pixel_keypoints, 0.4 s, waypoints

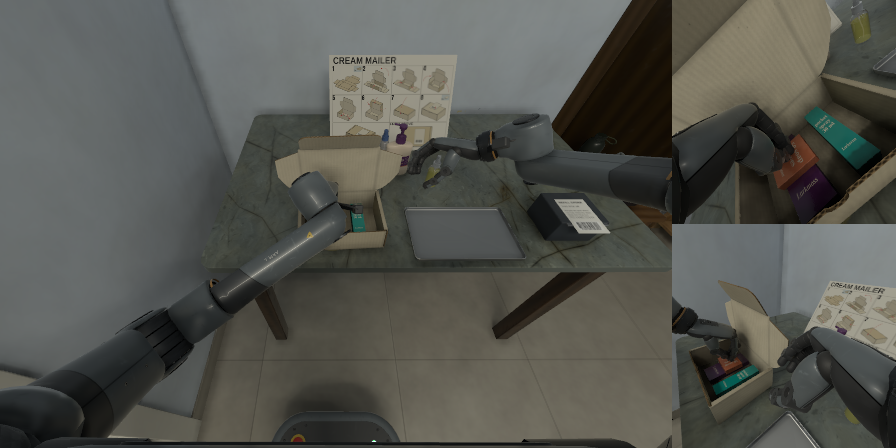R 206 -117 658, -55 68 49, -54 -73 42, 36, tips 17 21 124, 26 73 125, 6 73 125, -15 73 121. L -16 -30 723, 1 57 82, -9 82 -56, 0, tips 15 -46 121, 24 -50 124, 6 -50 123, -13 -51 121. Base. Head 0 50. Camera 1332, 0 -65 -76

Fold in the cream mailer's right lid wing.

R618345609582403583575387588t500500500i500500500m500500500r500500499 L491443525493493520493484520t507470483i498519490m500509495r500499500 B500500500 E500499
